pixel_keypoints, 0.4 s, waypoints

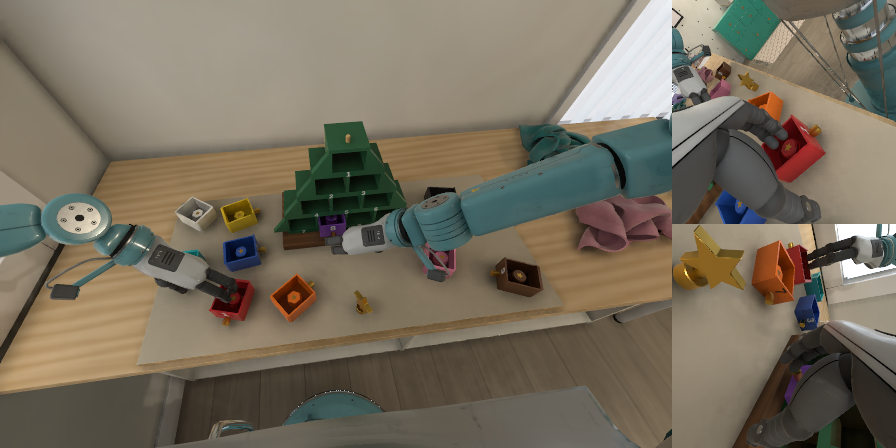R 43 43 577, -8 11 99, -99 11 -9, 76, tips 15 1 125, 21 92 125, 5 92 126. L -250 129 504, 1 57 82, -99 -11 9, 76, tips 15 -1 124, 21 -93 125, 4 -92 126. Base. Camera 1311, 0 -59 -81

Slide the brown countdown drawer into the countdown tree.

R525507531539509523494517526t500500500i500500500m500500500 L346615412360612463413624461t500500500i500499500m501499499 B500500500
